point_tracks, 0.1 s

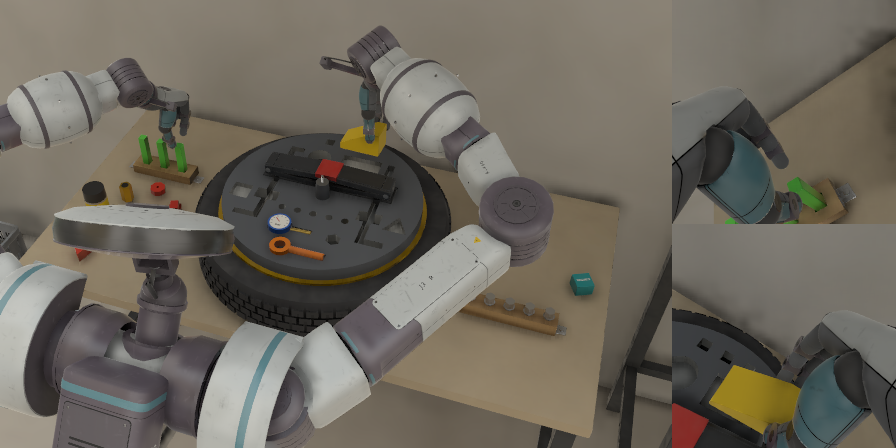R 84 -210 1750, -4 81 59, 34 -54 77, 46, tips 21 25 153, 29 91 154, 5 91 155. L -390 -217 1979, 0 72 70, -35 65 -67, 17, tips 21 -32 153, 23 -84 155, 9 -54 93. Base. Camera 1359, 0 -72 -70
0: (377.9, 75.6, 1.679)
1: (369.1, 133.2, 1.724)
2: (378.4, 119.4, 1.775)
3: (0.021, 0.025, 0.153)
4: (0.029, 0.091, 0.154)
5: (0.005, 0.091, 0.155)
10: (169.2, 93.8, 1.895)
11: (172.4, 138.6, 1.967)
12: (179.6, 130.0, 1.991)
13: (0.021, -0.032, 0.153)
14: (0.023, -0.084, 0.155)
15: (0.009, -0.054, 0.093)
base: (0.000, 0.000, 0.000)

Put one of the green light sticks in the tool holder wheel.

0: (374.4, 89.3, 1.716)
1: (367.2, 143.7, 1.768)
2: (373.8, 132.6, 1.808)
3: (0.023, 0.056, 0.145)
4: (0.029, 0.071, 0.149)
5: (0.006, 0.079, 0.151)
10: (169.4, 93.7, 1.895)
11: (172.7, 138.6, 1.967)
12: (179.8, 129.9, 1.991)
14: (0.023, -0.084, 0.154)
15: (0.008, -0.054, 0.092)
